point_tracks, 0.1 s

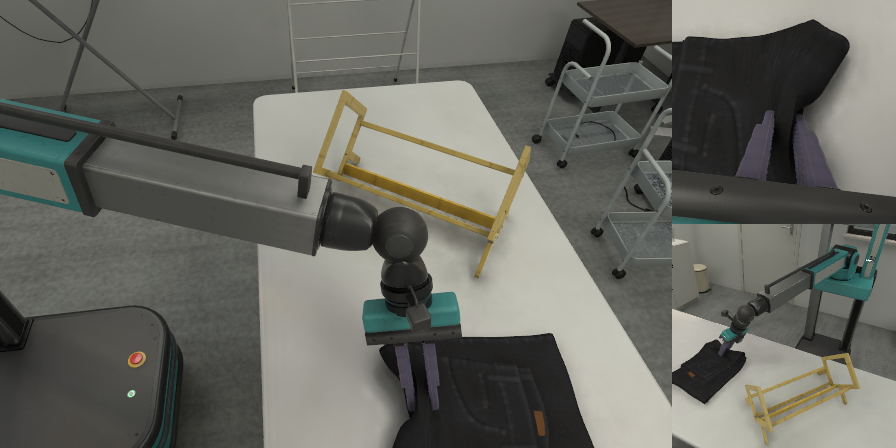R 129 261 716, 18 92 35, -98 12 16, 21. Camera 742, 0 -69 -73
0: (412.0, 330.3, 0.674)
1: (435.7, 397.2, 0.712)
2: (407.7, 399.0, 0.719)

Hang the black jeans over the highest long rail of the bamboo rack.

0: (416.6, 317.8, 0.653)
1: (437.7, 387.2, 0.693)
2: (415.9, 389.0, 0.698)
